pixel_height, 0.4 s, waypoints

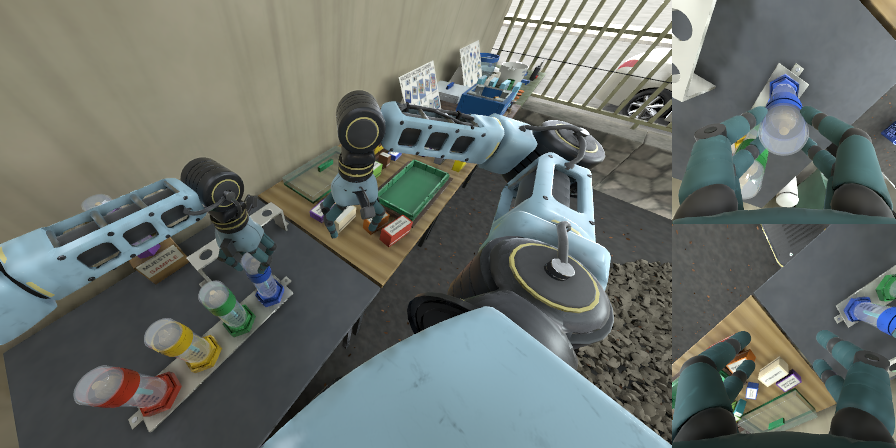R 33 369 321, 0 100 0, -97 0 -22, 68, tips 18 -42 131, 19 42 131, -19 42 131, -19 -42 131. L -189 442 271, 0 100 0, 99 0 -13, 32, tips 19 24 130, 19 -24 131, -19 -25 131, -19 24 131. Base. Camera 633, 0 76 65, 100 0 0

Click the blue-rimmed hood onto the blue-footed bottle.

R350222264500500500501t500499500i500501500m500501500r500499500 L254264174500500500485t500484495i500524491m500526490r500475490 B500500500
